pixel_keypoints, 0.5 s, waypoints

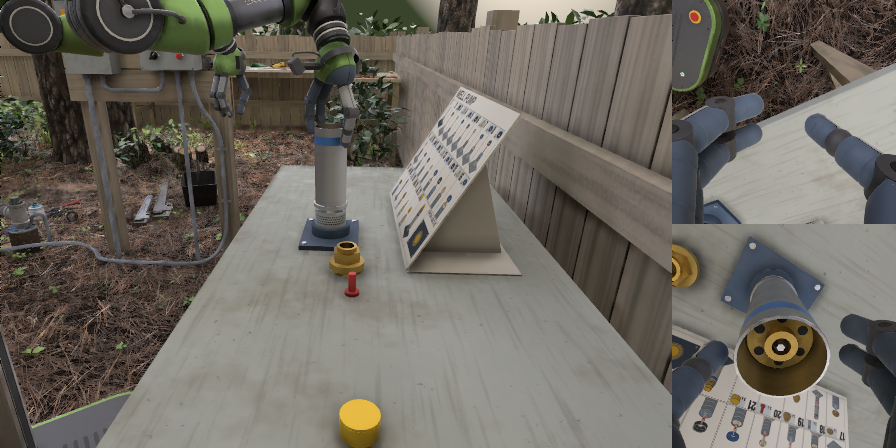R -10 -168 848, -7 90 43, -54 -39 74, 79, tips 0 -49 145, 12 47 147, -12 47 147. L -265 -295 1202, -1 93 37, 57 -30 76, 29, tips 0 24 145, 12 -23 147, -12 -23 146. Base. Camera 365, 1 -93 -37

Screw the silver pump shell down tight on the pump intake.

R508235480514355516462315469t500491500i500510500m500509500 L394255500405327502389330498t500501500i500499500m500499500 B500500500
